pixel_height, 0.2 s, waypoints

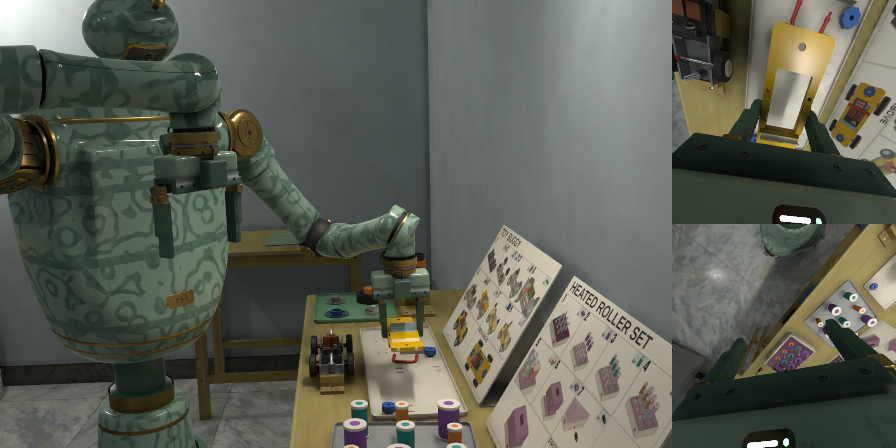R -194 182 941, 0 100 0, 63 0 78, 110. L 115 455 1326, 2 100 0, 100 -2 1, 60. Base. Camera 569, -1 17 98, 100 4 0

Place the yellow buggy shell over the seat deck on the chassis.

R201240386500500500500 L375326113500500501496 B500500500
